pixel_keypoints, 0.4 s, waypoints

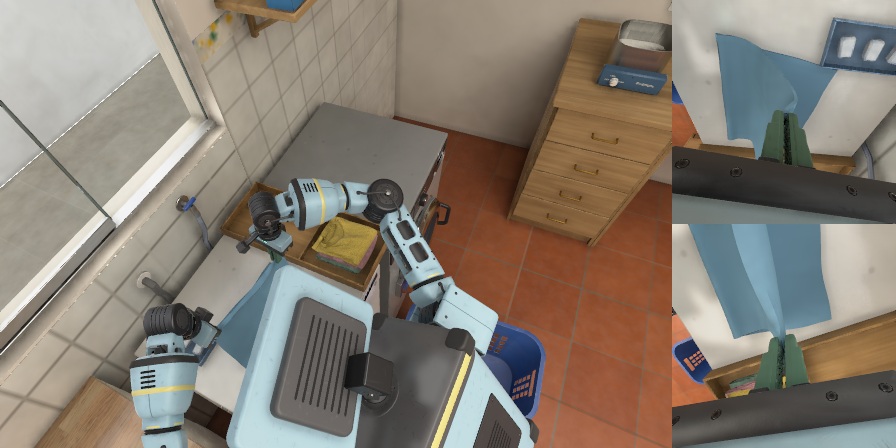R -172 95 1169, 2 62 78, -83 -42 36, 5. L -314 278 1057, 21 34 91, -83 -42 35, 4. Base. Camera 2023, -10 -57 -82

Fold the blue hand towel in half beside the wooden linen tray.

R441504468453551464443543469 L356657459380656465390666460 B500500500
